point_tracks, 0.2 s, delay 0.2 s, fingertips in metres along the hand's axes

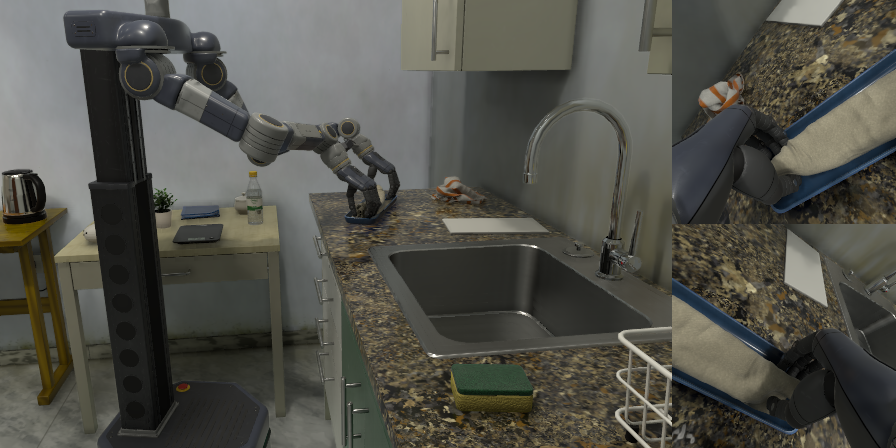R 76 -33 1569, 1 96 28, 94 8 -32, 30, tips 15 24 124, 21 69 125, 4 69 125, -13 70 122, -28 71 109. L 147 -94 1775, 1 96 28, -94 -8 32, 30, tips 15 -24 125, 21 -69 125, 4 -69 126, -13 -70 122, -28 -72 109. Base. Camera 1334, -1 -96 -27
0: (362.0, 169.7, 1.536)
1: (353.4, 210.8, 1.577)
2: (370.3, 212.1, 1.561)
3 thumb: (0.015, 0.024, 0.124)
4 index: (0.021, 0.069, 0.125)
5 middle: (0.004, 0.069, 0.125)
6 ring: (-0.013, 0.070, 0.122)
7 little: (-0.028, 0.071, 0.109)
10: (381.2, 156.5, 1.742)
11: (373.3, 193.2, 1.783)
12: (388.4, 194.2, 1.767)
13 thumb: (0.015, -0.024, 0.125)
14 index: (0.021, -0.069, 0.125)
15 middle: (0.004, -0.069, 0.126)
16 ring: (-0.013, -0.070, 0.122)
17 little: (-0.028, -0.072, 0.109)
base: (0.000, 0.000, 0.000)

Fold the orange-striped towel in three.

0: (360.7, 166.5, 1.525)
1: (352.1, 207.9, 1.566)
2: (369.1, 209.2, 1.551)
4 index: (0.021, 0.068, 0.125)
10: (381.6, 152.6, 1.747)
11: (373.7, 189.3, 1.788)
12: (388.7, 190.2, 1.772)
13 thumb: (0.015, -0.024, 0.124)
15 middle: (0.004, -0.070, 0.126)
17 little: (-0.028, -0.071, 0.109)
